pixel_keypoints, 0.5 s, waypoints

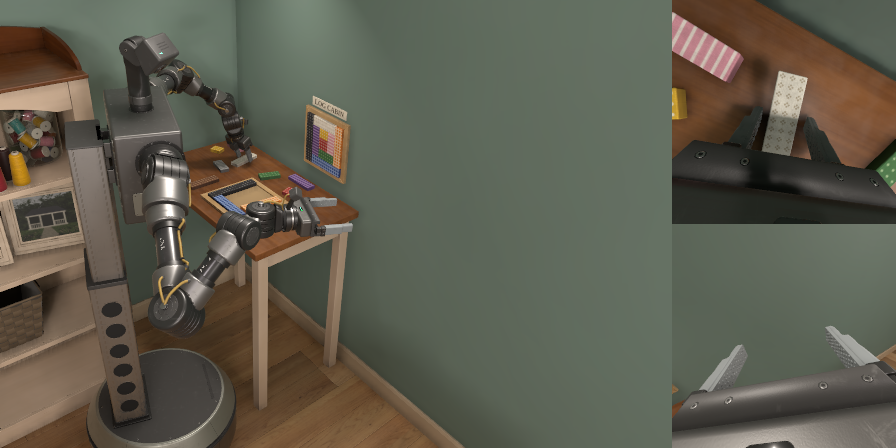R 9 -24 1511, 93 -7 35, 33 56 -76, 110. L -408 -300 2616, 14 63 76, 82 36 -45, 58. Base. Camera 1224, 7 -84 -54

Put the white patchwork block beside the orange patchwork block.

R458489500 L401368500412400503405396497
